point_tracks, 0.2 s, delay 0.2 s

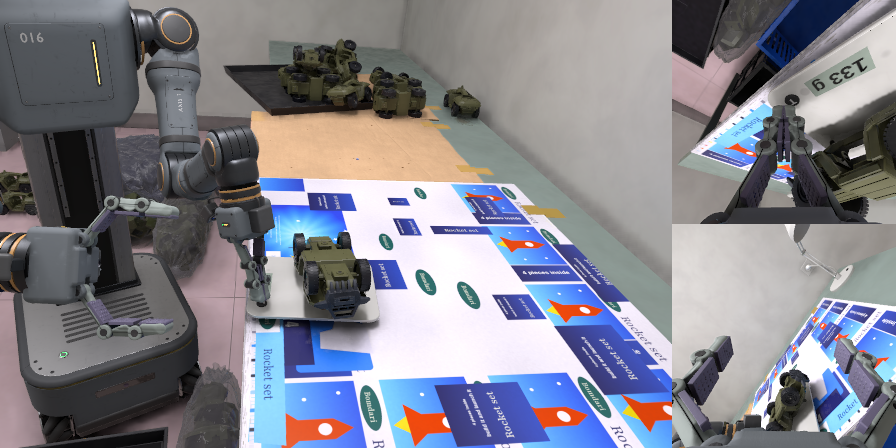R -170 48 514, 100 4 -3, -4 100 -3, 106. L -123 107 789, 15 96 22, 60 -26 76, 0. Camera 1171, 9 -86 -50
0: (59.8, 263.5, 0.518)
1: (175.3, 208.4, 0.516)
2: (169.1, 329.0, 0.512)
10: (244.3, 217.1, 0.763)
11: (262.7, 287.0, 0.797)
12: (253.8, 291.6, 0.782)

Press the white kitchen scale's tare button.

0: (60.0, 263.3, 0.518)
1: (175.5, 208.2, 0.516)
2: (169.3, 328.8, 0.512)
10: (244.3, 225.5, 0.770)
11: (262.7, 294.4, 0.805)
12: (253.7, 299.1, 0.789)
